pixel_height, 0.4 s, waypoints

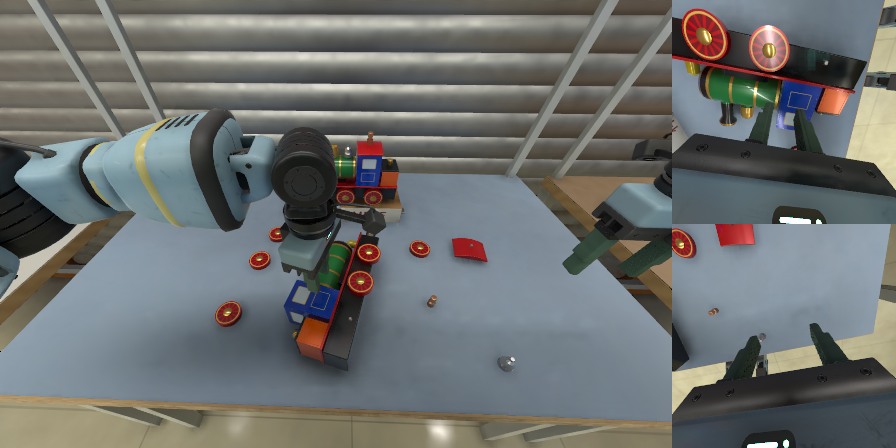R 375 271 204, -1 100 0, 100 1 -4, 70. L -30 347 238, 2 100 -2, -34 -1 -94, 30. Base. Camera 451, 0 69 73, 100 0 0

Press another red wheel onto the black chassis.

R604264179500500500501 L230288084501498503500 B500500500
